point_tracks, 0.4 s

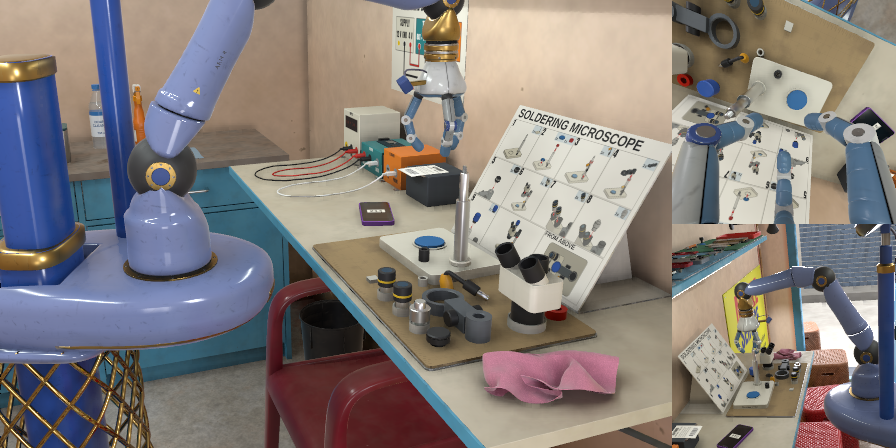R 185 -142 1269, 2 95 30, -18 -29 94, 54, tips 0 -35 146, 30 17 146, -30 17 146. Base. Camera 507, -1 -95 -32
0: (439.5, 76.2, 1.233)
1: (444.2, 147.8, 1.234)
2: (431.4, 140.2, 1.303)
3: (0.000, -0.035, 0.146)
4: (0.030, 0.017, 0.146)
5: (-0.030, 0.017, 0.146)
base: (0.000, 0.000, 0.000)

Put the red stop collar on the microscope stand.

0: (449.8, 78.3, 1.180)
1: (439.4, 152.4, 1.179)
2: (455.1, 146.8, 1.240)
3: (0.000, -0.035, 0.147)
4: (0.031, 0.017, 0.146)
5: (-0.030, 0.017, 0.147)
